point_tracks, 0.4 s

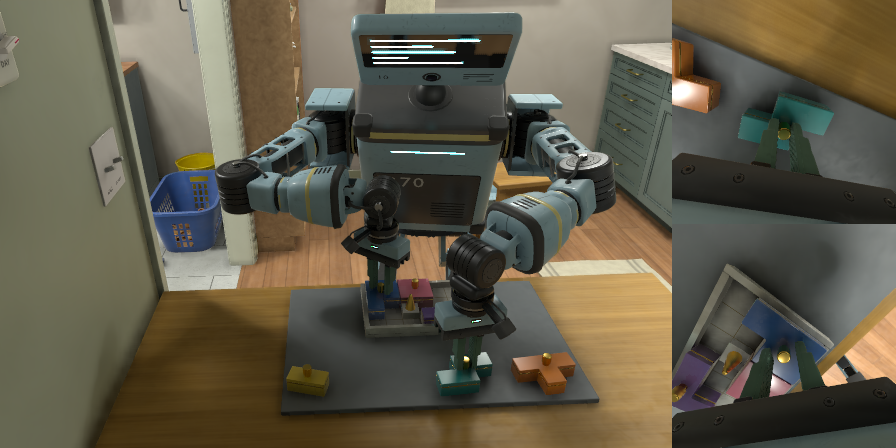R 97 131 1177, 3 88 47, -78 -27 56, 28. L 231 243 975, 3 88 47, -98 11 -15, 15. Base. Camera 737, -3 -88 -47
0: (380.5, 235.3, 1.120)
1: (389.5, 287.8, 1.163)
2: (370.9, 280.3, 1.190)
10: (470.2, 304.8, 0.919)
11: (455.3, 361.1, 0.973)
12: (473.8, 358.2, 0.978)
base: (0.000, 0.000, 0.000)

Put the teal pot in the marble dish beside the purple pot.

0: (380.6, 228.5, 1.113)
1: (389.6, 281.6, 1.156)
2: (370.8, 274.1, 1.183)
10: (471.1, 295.6, 0.911)
11: (460.0, 352.3, 0.966)
12: (470.8, 350.6, 0.969)
